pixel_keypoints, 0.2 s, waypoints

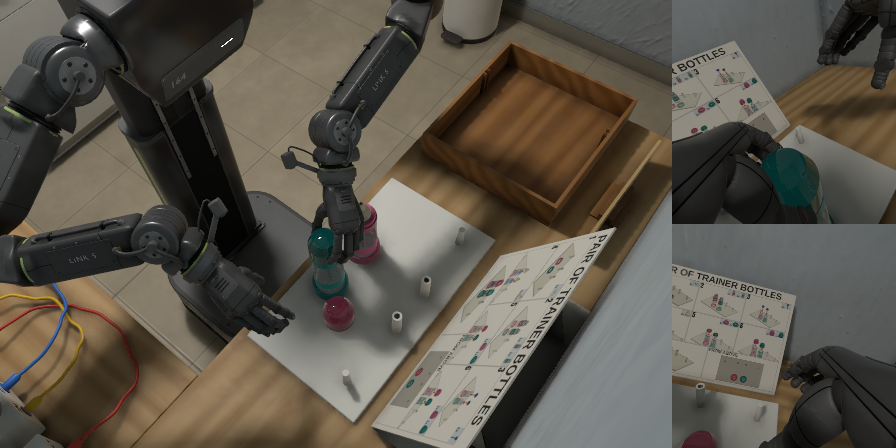R -99 116 940, 51 30 80, 55 60 -58, 75, tips 12 -5 105, 18 83 106, 3 83 105, -11 84 103, -23 83 88. L -19 36 1048, -29 66 69, -47 -73 49, 50, tips 16 -9 105, 18 -72 105, 2 -71 105, -11 -64 102, -23 -65 92. Base. Camera 1074, -6 -52 -85

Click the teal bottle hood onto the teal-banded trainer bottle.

R386584500421578502453643499t500500500i500501500m500500500r500500500l500500500 L509461502481513498496548506t502452481i499529494m501517496r501506499l500500500 B500500500
